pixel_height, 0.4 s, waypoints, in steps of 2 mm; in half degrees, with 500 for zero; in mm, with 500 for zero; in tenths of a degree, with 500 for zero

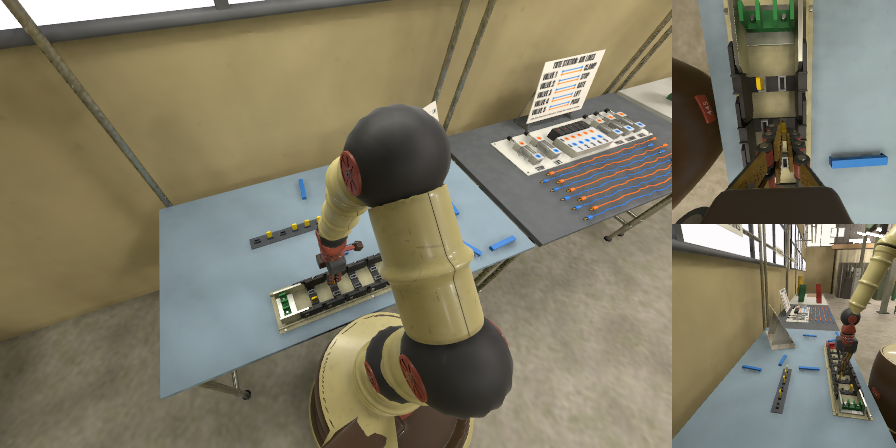R -9 840 388, 0 100 1, -37 -1 93, 5. Base. Camera 1732, 0 81 59, 100 0 0

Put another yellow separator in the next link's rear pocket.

R332278440501500500495 B500500500
